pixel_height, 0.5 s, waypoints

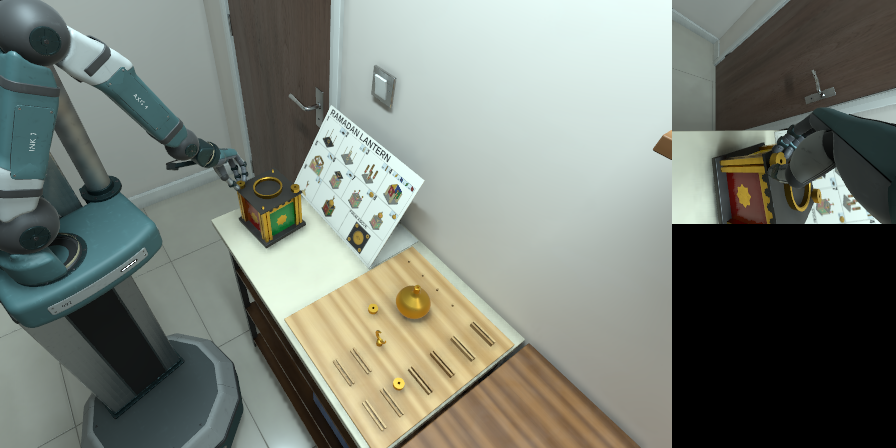R -254 778 877, 34 94 -9, 27 -1 96, 16, tips 13 29 124, 23 57 126, 6 62 124. Base. Camera 943, 2 73 68, 100 -3 0

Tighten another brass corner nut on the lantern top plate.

R240182162521555537485t506529489i497484494m500487495 B500500500
